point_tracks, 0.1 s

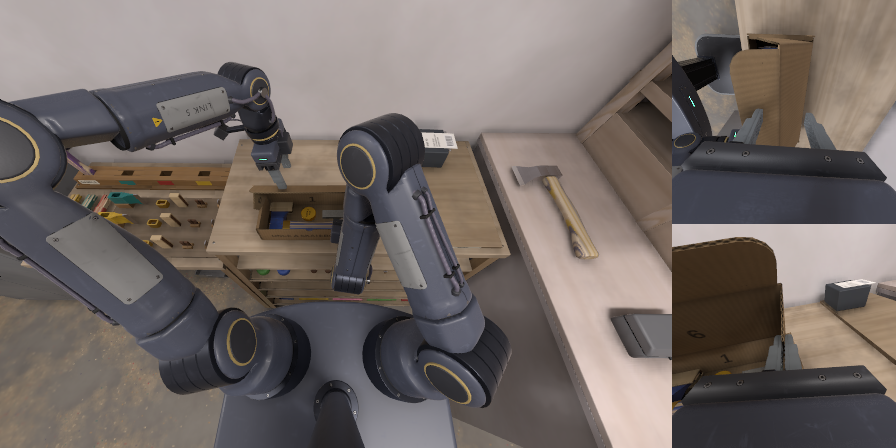R 56 -48 703, 12 -76 64, 99 14 -2, 3. L -131 -126 622, 13 51 85, 6 -86 50, 60. Base. Head 1 60. Camera 693, 0 -50 -86
0: (351.2, 240.0, 0.626)
1: (350.5, 205.7, 0.703)
2: (358.5, 206.8, 0.702)
10: (265.2, 134.1, 0.519)
11: (285.4, 161.2, 0.642)
12: (280.2, 185.3, 0.602)
base: (0.000, 0.000, 0.000)
head: (0.016, 1.043)

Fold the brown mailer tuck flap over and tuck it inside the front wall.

0: (350.7, 239.5, 0.624)
1: (350.4, 205.2, 0.701)
2: (357.5, 206.1, 0.701)
10: (269.7, 150.9, 0.543)
11: (288.6, 173.7, 0.666)
12: (284.1, 197.7, 0.626)
